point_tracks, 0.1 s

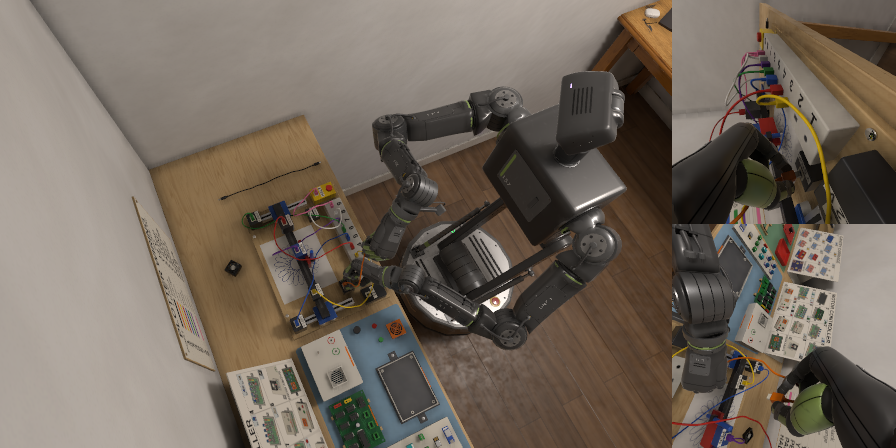R 78 60 1191, -61 17 78, -5 97 -25, 0, tips 15 37 123, 16 60 125, 7 45 63, -10 43 56, -22 42 51. L 32 178 1406, -67 58 46, 49 82 -31, 1, tips 10 -35 125, 16 -57 127, 6 -45 63, -10 -43 56, -22 -42 51. Base. Camera 1424, 3 -38 -92
0: (399.1, 240.0, 1.098)
1: (365.8, 242.6, 1.194)
2: (365.5, 250.5, 1.189)
3: (0.015, 0.037, 0.123)
4: (0.016, 0.060, 0.125)
5: (0.007, 0.045, 0.063)
6: (-0.010, 0.043, 0.056)
7: (-0.022, 0.042, 0.051)
10: (373.9, 260.5, 1.350)
11: (347.3, 284.9, 1.402)
12: (343.9, 279.0, 1.409)
13: (0.010, -0.035, 0.125)
14: (0.016, -0.057, 0.127)
15: (0.006, -0.045, 0.063)
16: (-0.010, -0.043, 0.056)
17: (-0.022, -0.042, 0.051)
base: (0.000, 0.000, 0.000)

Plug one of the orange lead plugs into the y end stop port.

0: (399.8, 240.8, 1.098)
1: (366.3, 243.0, 1.193)
2: (365.9, 250.6, 1.188)
3: (0.016, 0.043, 0.122)
4: (0.017, 0.052, 0.123)
5: (0.006, 0.045, 0.063)
7: (-0.021, 0.042, 0.051)
10: (373.9, 260.5, 1.350)
11: (347.2, 284.7, 1.403)
12: (343.9, 279.1, 1.409)
13: (0.015, -0.048, 0.122)
14: (0.018, -0.045, 0.123)
15: (0.006, -0.045, 0.064)
17: (-0.021, -0.042, 0.051)
